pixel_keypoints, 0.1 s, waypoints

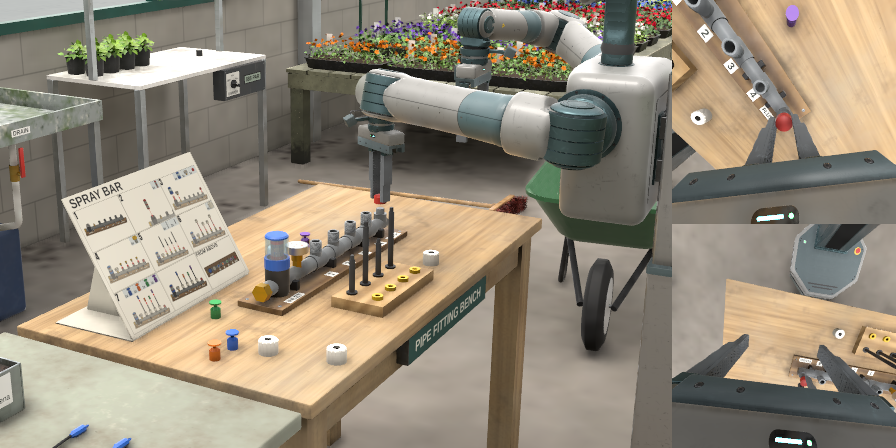R 327 -224 2555, 0 95 31, -44 27 -86, 128. L 108 -71 2593, 0 95 31, -56 -25 79, 30. Base. Camera 842, 0 -95 -31

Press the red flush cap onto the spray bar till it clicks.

R636287500643352500623370500 L544393502541462497546465506 B501499500
